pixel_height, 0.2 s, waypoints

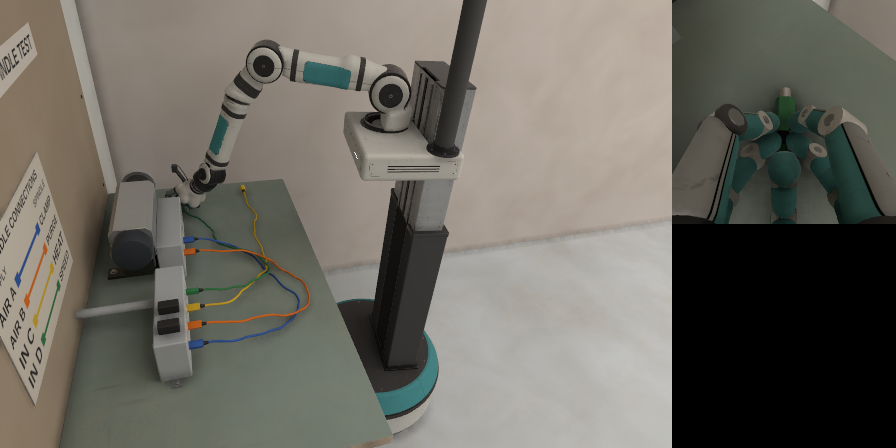R -508 886 1375, -62 72 31, 78 56 26, 18, tips 0 -21 147, 19 -6 147, 7 6 145, 12 -17 93, -8 -5 145. Base. Camera 904, 4 56 83, 100 -7 0

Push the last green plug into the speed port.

R176202028501499499496t500500500i500500500m490491491r500500501l512507491 B500499500
